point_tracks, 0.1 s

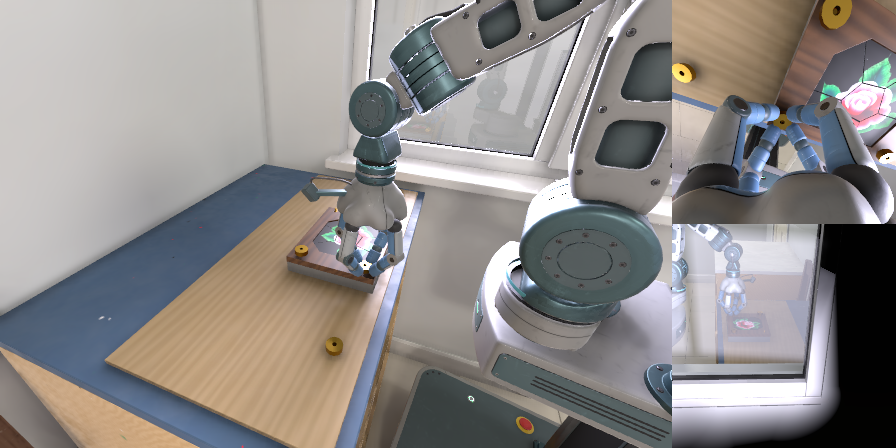R 52 68 540, -4 86 51, 68 -35 64, 19, tips 0 -21 155, 18 0 155, 0 17 155, -20 0 156. Base. Camera 393, 4 -86 -51
0: (371.2, 200.6, 0.479)
1: (357.5, 266.3, 0.527)
2: (371.3, 256.6, 0.553)
3: (0.000, -0.021, 0.155)
4: (0.018, 0.000, 0.155)
5: (0.000, 0.017, 0.155)
6: (-0.020, 0.000, 0.156)
base: (0.000, 0.000, 0.000)

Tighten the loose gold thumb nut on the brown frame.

0: (370.4, 200.8, 0.478)
1: (358.7, 264.5, 0.532)
2: (368.4, 259.3, 0.546)
3: (0.000, -0.009, 0.149)
4: (-0.001, 0.000, 0.144)
5: (-0.001, 0.000, 0.146)
6: (0.003, 0.000, 0.143)
